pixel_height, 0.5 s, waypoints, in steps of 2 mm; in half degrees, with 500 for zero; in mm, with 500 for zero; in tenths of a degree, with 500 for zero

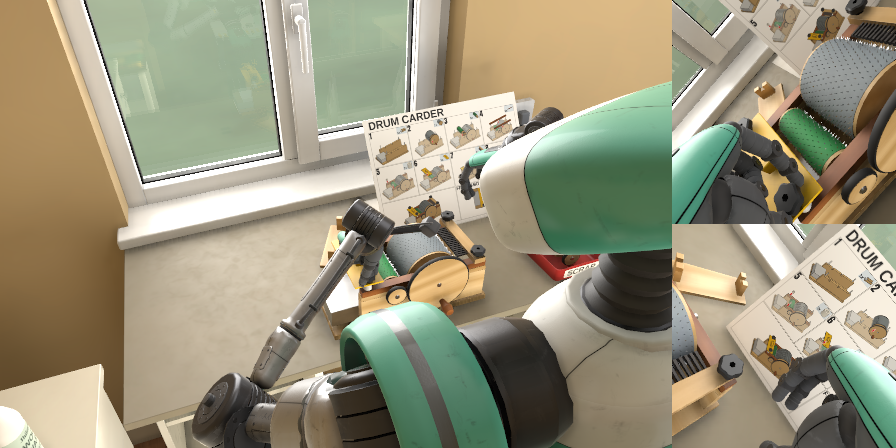R 284 641 949, 0 100 -1, -70 1 72, 36, tips 15 22 125, 24 72 125, 6 73 125, -10 40 66, -21 39 60. L 28 664 736, -3 100 -1, 6 -1 -100, 5, tips 2 -32 125, 28 -59 125, 7 -44 69, -10 -40 63, -22 -40 57. Base. Camera 1655, -3 59 80, 100 5 0

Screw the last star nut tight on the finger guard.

R479196506500500500501t500500500i500500500m501500500r500500500l500500500 L368273495500500500511t505508500i496491500m500500499r500500500l500500500 B500500500
